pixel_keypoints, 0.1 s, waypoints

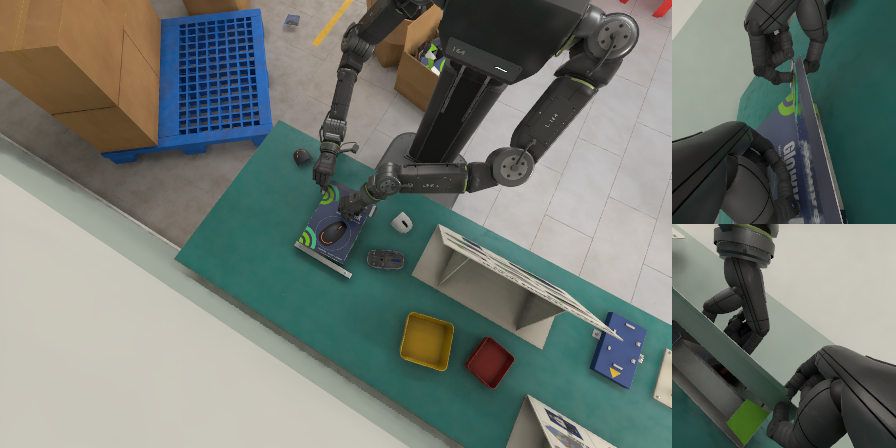R -34 -105 1022, -15 89 43, -16 41 -90, 0, tips 16 32 89, 16 43 91, 5 38 53, -9 36 47, -18 35 43. L 42 -26 1007, -2 61 79, 100 2 1, 0, tips 14 -32 89, 17 -41 89, 6 -38 53, -8 -36 47, -18 -35 43. Base. Camera 1776, -1 -30 -95

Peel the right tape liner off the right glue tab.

R494395501489448502488451502t501505498i501495498m500500500r500500500l501499501 L514448503517487503508487503t501501501i500499501m500500499r500500500l500500499 B500500500
